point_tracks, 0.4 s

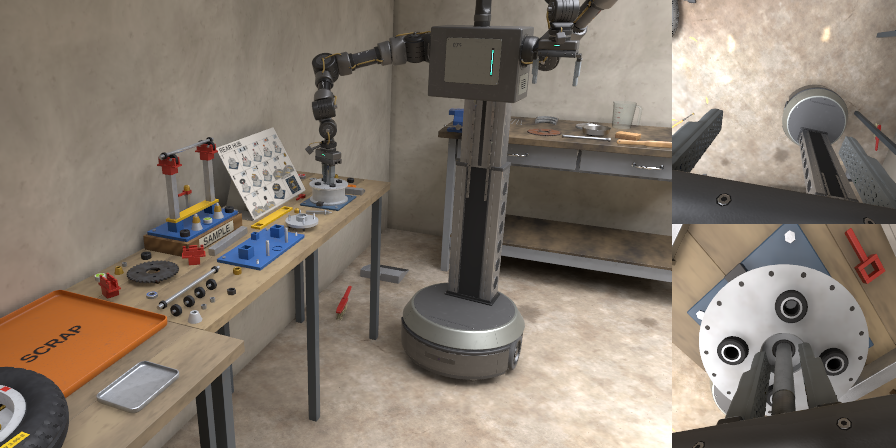R -30 -180 2451, 0 94 35, -66 -26 70, 28. L 676 -443 1875, 0 94 35, -86 -18 48, 110. Base. Camera 785, 0 -94 -35
0: (327.2, 149.6, 2.409)
1: (331.4, 179.8, 2.434)
2: (323.7, 177.4, 2.468)
10: (558.4, 39.5, 1.833)
11: (532.2, 78.6, 1.906)
12: (575.6, 81.3, 1.844)
base: (0.000, 0.000, 0.000)

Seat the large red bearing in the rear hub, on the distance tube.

0: (326.9, 130.3, 2.390)
1: (331.1, 161.1, 2.415)
2: (323.2, 158.8, 2.449)
10: (558.5, 39.5, 1.833)
11: (532.3, 78.6, 1.906)
12: (575.6, 81.3, 1.844)
